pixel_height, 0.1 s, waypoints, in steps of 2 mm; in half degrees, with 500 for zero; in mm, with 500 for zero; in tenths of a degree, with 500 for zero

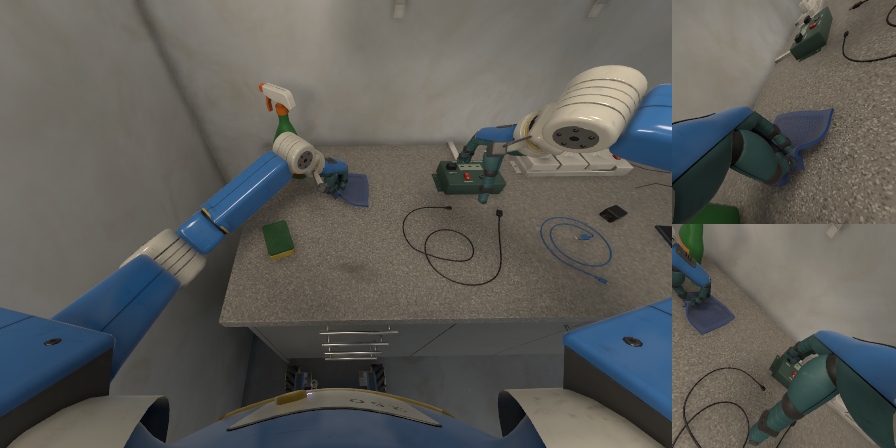R 279 351 381, 0 100 0, -1 0 100, 96, tips 15 -12 123, 21 106 124, 4 106 125. L 0 530 515, 4 100 3, -69 5 -72, 0, tips 15 -42 122, 23 -56 125, 3 -54 123. Base. Camera 1471, 0 80 60, 100 0 0

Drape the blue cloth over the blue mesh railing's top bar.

R472176561500500500500 L335182486500499500500t504472485i496523489m501508496 B500500500
